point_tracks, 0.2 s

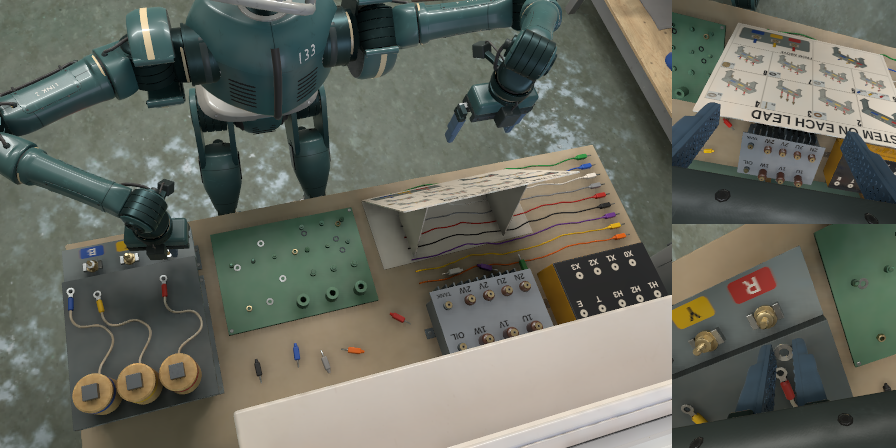R -346 56 1073, -11 38 92, 99 -4 13, 16. L 271 -177 986, -12 38 92, 96 -19 20, 110. Base. Camera 1987, 11 -38 -92
0: (154.1, 228.9, 0.963)
1: (157.3, 250.7, 1.071)
2: (175.6, 249.9, 1.076)
10: (505.1, 89.9, 0.876)
11: (509.5, 123.8, 0.999)
12: (447.1, 134.4, 0.973)
base: (0.000, 0.000, 0.000)

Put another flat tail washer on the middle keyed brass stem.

0: (124.8, 226.1, 0.951)
1: (132.0, 248.2, 1.060)
2: (148.0, 247.5, 1.064)
10: (504.9, 89.8, 0.876)
11: (509.5, 123.7, 0.999)
12: (447.0, 134.3, 0.973)
